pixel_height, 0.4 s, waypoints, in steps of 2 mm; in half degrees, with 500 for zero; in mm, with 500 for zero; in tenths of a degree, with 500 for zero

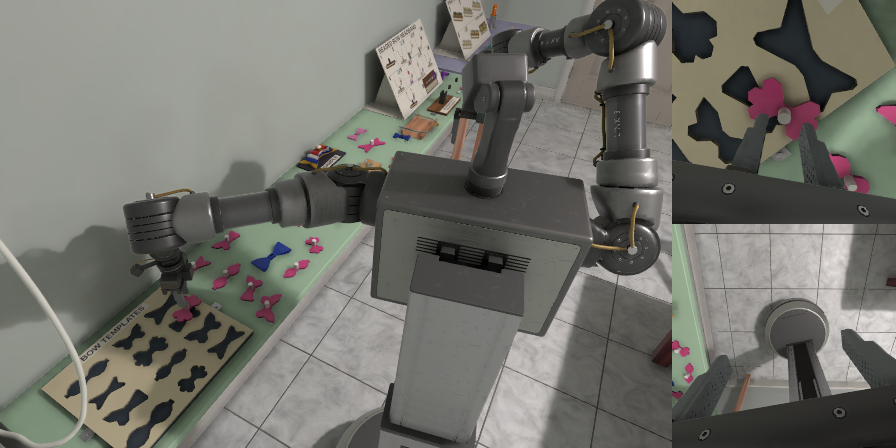R 374 643 1053, 0 100 0, 96 0 -29, 110. L -422 977 803, 0 100 0, -7 0 100, 32. Base. Camera 1953, 0 66 75, 100 0 0

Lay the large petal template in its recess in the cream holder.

R476141655 L184303471500500500500 B500500500
